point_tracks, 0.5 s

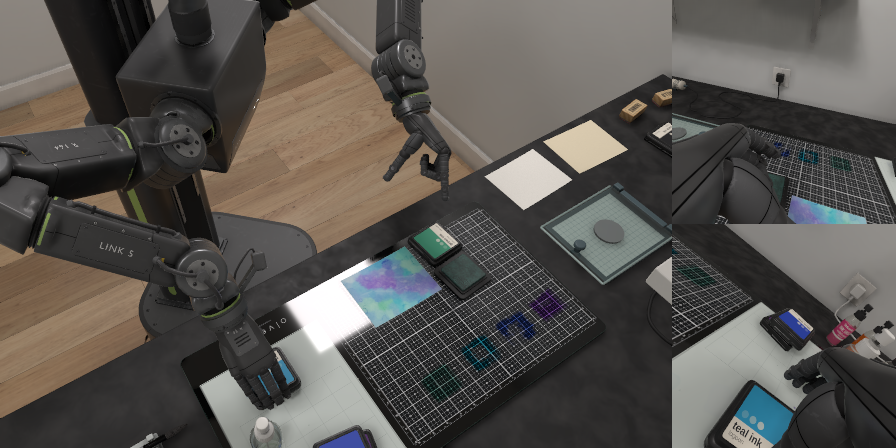R -103 216 860, 9 57 82, 54 66 -52, 81, tips 13 -10 103, 18 89 104, 3 90 105, -11 90 102, -24 88 86. L 132 -63 934, -32 94 11, -91 -33 26, 61, tips 13 11 103, 13 -89 104, 5 -37 63, -8 -34 56, -18 -33 50. Camera 863, 0 -62 -79
0: (249.5, 334.1, 0.762)
1: (250.3, 341.4, 0.886)
2: (282.7, 394.7, 0.834)
3: (0.013, -0.010, 0.103)
4: (0.018, 0.089, 0.104)
5: (0.003, 0.090, 0.105)
6: (-0.011, 0.090, 0.102)
7: (-0.024, 0.088, 0.086)
10: (441.1, 113.3, 0.921)
11: (392.9, 176.7, 0.944)
12: (439.9, 192.5, 0.923)
13: (0.013, 0.011, 0.103)
14: (0.013, -0.089, 0.104)
15: (0.005, -0.037, 0.063)
16: (-0.008, -0.034, 0.056)
17: (-0.018, -0.033, 0.050)

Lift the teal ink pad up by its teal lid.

0: (252.7, 342.6, 0.787)
1: (253.2, 348.6, 0.911)
2: (284.8, 400.8, 0.859)
10: (441.0, 113.4, 0.921)
11: (393.0, 176.8, 0.944)
12: (439.8, 192.5, 0.923)
13: (0.013, 0.010, 0.103)
15: (0.005, -0.036, 0.063)
16: (-0.009, -0.034, 0.056)
